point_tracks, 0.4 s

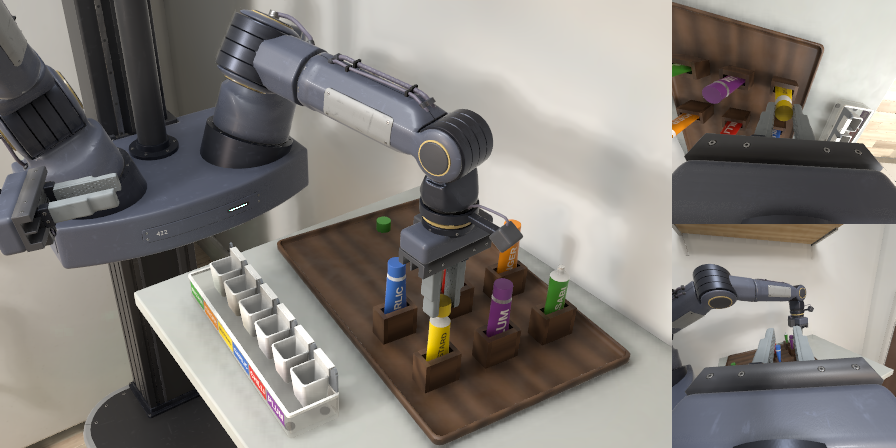R -264 -38 907, 97 -22 3, 15 54 -83, 26. L 135 98 1004, 1 83 55, -81 33 -48, 25. Base. Camera 782, -2 -83 -55
0: (3.9, 213.5, 0.904)
1: (108.3, 180.6, 0.926)
2: (104.7, 200.7, 0.888)
10: (446.7, 221.6, 0.938)
11: (427.3, 306.6, 0.993)
12: (453.6, 293.4, 1.015)
base: (0.000, 0.000, 0.000)

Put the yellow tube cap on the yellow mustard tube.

10: (446.3, 225.0, 0.941)
11: (426.7, 307.7, 0.999)
12: (453.8, 298.0, 1.015)
